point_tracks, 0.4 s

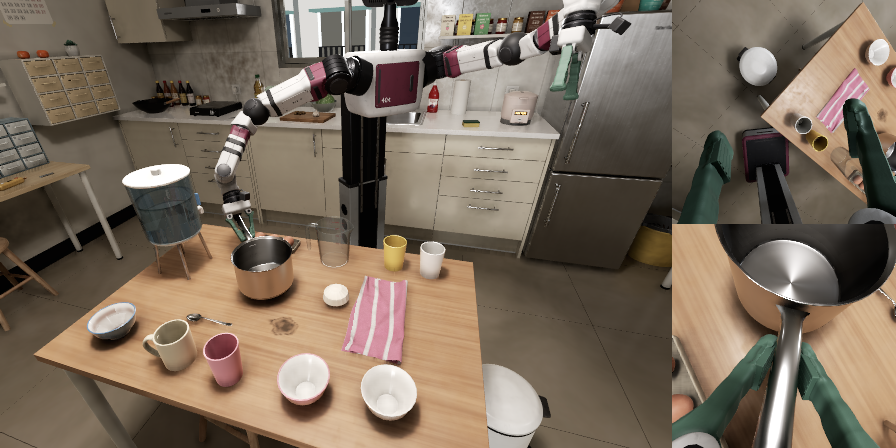R -293 42 1076, 37 93 -9, -84 29 -45, 13. L 531 -310 754, -7 98 20, -73 9 -68, 100. Camera 687, -3 -87 -50
0: (233.9, 202.2, 1.086)
1: (251.1, 234.1, 1.083)
2: (241.5, 237.2, 1.068)
10: (575.5, 32.7, 0.730)
11: (557.3, 84.2, 0.714)
12: (570.4, 94.1, 0.795)

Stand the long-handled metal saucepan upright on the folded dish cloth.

0: (233.8, 200.6, 1.087)
1: (249.5, 232.7, 1.078)
2: (243.5, 234.7, 1.069)
10: (575.7, 32.7, 0.731)
11: (557.5, 84.0, 0.715)
12: (570.5, 94.0, 0.796)
